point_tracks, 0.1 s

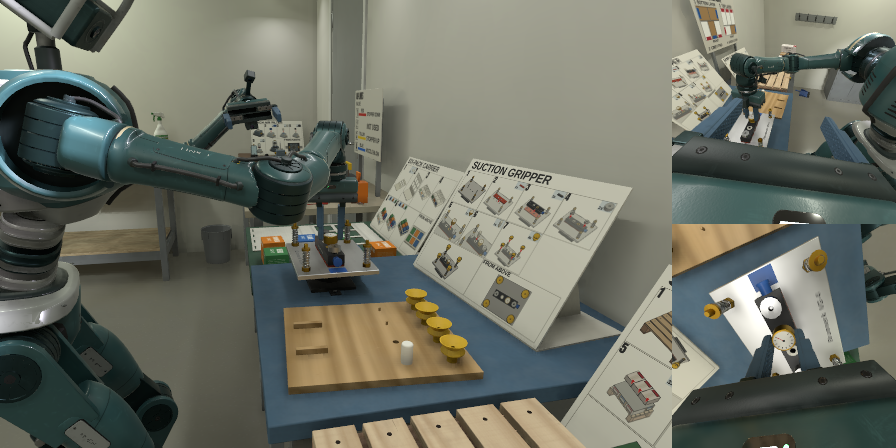R -12 20 964, -1 97 26, -100 0 -5, 30. L -201 -255 1090, 30 45 -84, -95 20 -23, 110. Base. Camera 386, 1 -97 -26
0: (330.0, 177.7, 0.933)
1: (341.1, 232.3, 0.965)
2: (318.1, 232.4, 0.963)
10: (247.0, 108.2, 1.191)
11: (226.9, 123.4, 1.075)
12: (279.4, 115.7, 1.105)
base: (0.000, 0.000, 0.000)

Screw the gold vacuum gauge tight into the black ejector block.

0: (330.2, 177.7, 0.933)
1: (339.9, 232.4, 0.964)
2: (319.6, 232.5, 0.962)
10: (247.1, 108.2, 1.191)
11: (226.9, 123.4, 1.075)
12: (279.4, 115.7, 1.105)
